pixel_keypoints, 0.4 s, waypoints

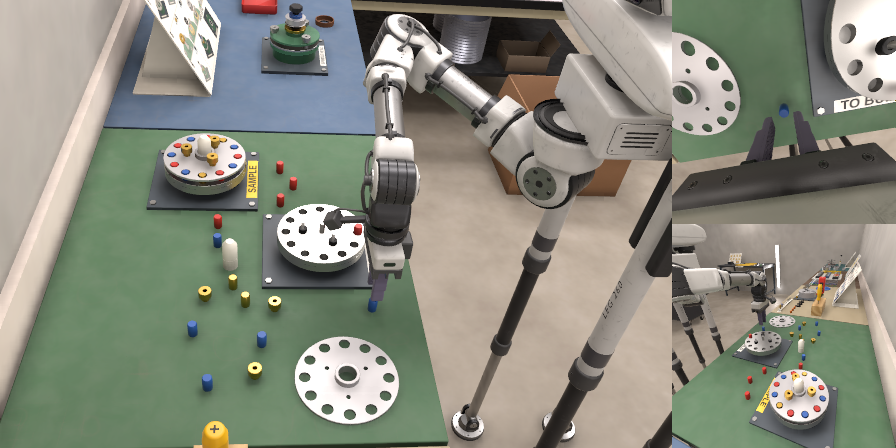R 68 106 1126, -8 75 65, -10 -66 75, 27. Base. Camera 1729, 8 -75 -65

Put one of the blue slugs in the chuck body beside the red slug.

R546537522539626521535597520 B500500500
